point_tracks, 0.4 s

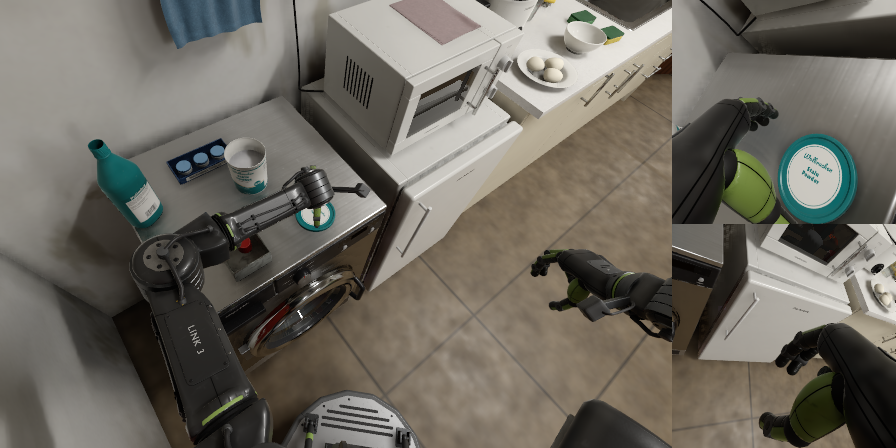R 399 119 654, -8 51 85, -11 -86 50, 50, tips 15 14 124, 24 79 125, 6 79 126, -10 40 66, -21 40 59. L -50 -60 898, -10 50 86, 4 86 -50, 96, tips 15 23 117, 21 -117 118, 4 -117 119, -12 -118 115, -28 -113 96. Camera 812, 8 -51 -86
0: (592.3, 259.4, 0.551)
1: (555.0, 304.5, 0.636)
2: (539.4, 269.3, 0.671)
3: (0.015, 0.014, 0.124)
4: (0.024, 0.079, 0.125)
5: (0.006, 0.079, 0.126)
6: (-0.010, 0.040, 0.066)
7: (-0.021, 0.040, 0.059)
10: (318.0, 170.5, 0.795)
11: (315.7, 219.1, 0.869)
12: (315.3, 181.9, 0.927)
13: (0.015, 0.023, 0.117)
14: (0.021, -0.117, 0.118)
15: (0.004, -0.117, 0.119)
16: (-0.012, -0.118, 0.115)
17: (-0.028, -0.113, 0.096)

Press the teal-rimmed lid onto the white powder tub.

0: (592.0, 259.5, 0.551)
1: (554.8, 304.6, 0.636)
2: (539.1, 269.2, 0.671)
3: (0.015, 0.014, 0.125)
10: (319.4, 170.5, 0.796)
11: (317.0, 218.8, 0.871)
12: (316.8, 181.6, 0.929)
15: (0.004, -0.118, 0.118)
17: (-0.028, -0.115, 0.095)
